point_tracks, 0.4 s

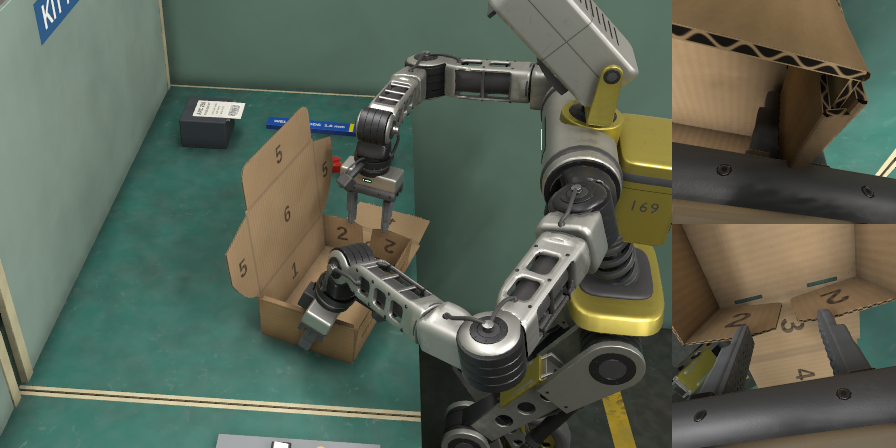R 63 -7 1555, -3 80 59, -91 -27 31, 57. L -48 200 1395, -35 66 67, -39 55 -74, 10. Base. Camera 1028, 3 -80 -60
0: (371.4, 167.0, 1.484)
1: (386.1, 224.7, 1.543)
2: (349.3, 214.1, 1.567)
10: (331.2, 296.7, 1.315)
11: (303.6, 343.4, 1.384)
12: (310.8, 332.3, 1.406)
base: (0.000, 0.000, 0.000)

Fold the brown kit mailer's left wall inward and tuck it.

0: (368.9, 171.2, 1.489)
1: (384.6, 228.5, 1.549)
2: (346.5, 217.5, 1.574)
10: (329.7, 307.3, 1.329)
11: (302.5, 353.0, 1.398)
12: (309.6, 341.8, 1.420)
